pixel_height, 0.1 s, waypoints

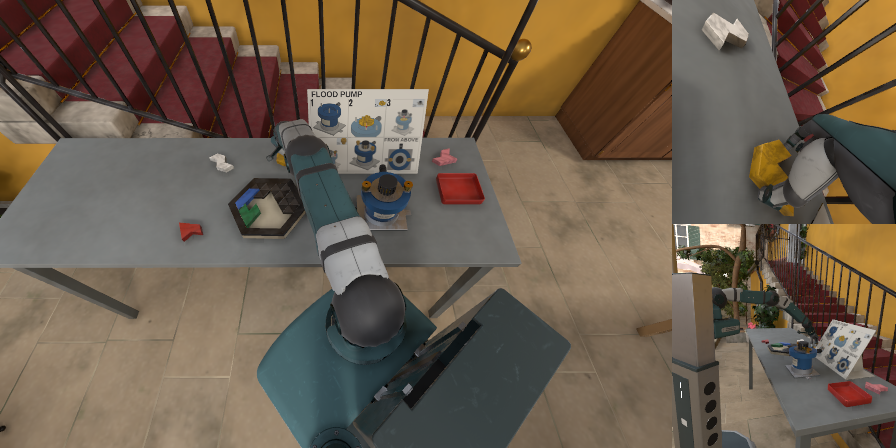R -205 832 859, 17 98 11, -56 0 83, 40, tips 16 10 124, 15 85 125, 6 45 63. Base. Head -41 57. Camera 853, 0 84 54, 100 0 0

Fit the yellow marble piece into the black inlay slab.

R284155022511480487485t499514499i501486499m500500500 B500500500 E501500
